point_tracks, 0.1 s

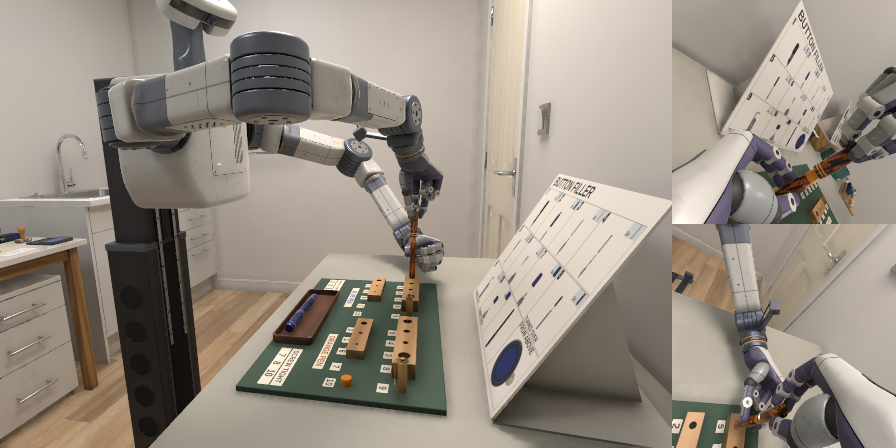R 171 -26 847, 0 99 16, 62 -13 78, 9, tips 15 35 125, 24 58 125, 6 59 125, -10 43 56, -22 42 51. L 177 68 870, -58 16 -80, -81 -16 56, 9, tips 15 -34 124, 23 -57 126, 7 -58 125, -10 -43 56, -22 -41 51. Base. Camera 1121, -3 -98 -18
0: (414.5, 155.8, 0.828)
1: (409.9, 211.9, 0.836)
2: (416.0, 210.5, 0.859)
3: (0.015, 0.035, 0.125)
4: (0.024, 0.058, 0.125)
5: (0.006, 0.059, 0.125)
6: (-0.010, 0.043, 0.056)
7: (-0.022, 0.042, 0.051)
10: (433.8, 242.7, 0.965)
11: (407.9, 251.9, 0.878)
12: (419.6, 254.5, 0.862)
13: (0.015, -0.034, 0.124)
14: (0.023, -0.057, 0.126)
15: (0.007, -0.058, 0.125)
16: (-0.010, -0.043, 0.056)
17: (-0.022, -0.041, 0.051)
base: (0.000, 0.000, 0.000)

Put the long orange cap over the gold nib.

0: (414.5, 159.6, 0.830)
1: (410.8, 215.3, 0.841)
2: (415.0, 214.3, 0.856)
3: (0.014, 0.044, 0.122)
4: (0.023, 0.054, 0.124)
5: (0.006, 0.055, 0.123)
10: (433.7, 242.7, 0.965)
11: (409.6, 252.2, 0.875)
12: (417.8, 254.1, 0.864)
13: (0.018, -0.058, 0.115)
14: (0.021, -0.044, 0.121)
15: (0.006, -0.047, 0.120)
17: (-0.021, -0.041, 0.051)
